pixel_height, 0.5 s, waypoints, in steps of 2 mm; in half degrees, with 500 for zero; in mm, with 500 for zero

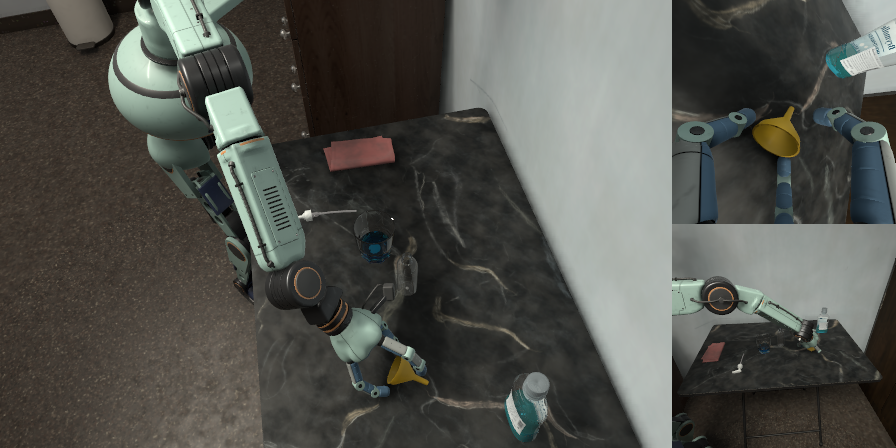R 16 943 382, 62 73 -27, -1 -33 -94, 74, tips 0 -44 146, 39 23 147, -39 23 147. Camera 1692, -8 80 59, 99 10 0

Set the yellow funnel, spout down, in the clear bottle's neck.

R399368374500500500483t500509500i492496500m508496500
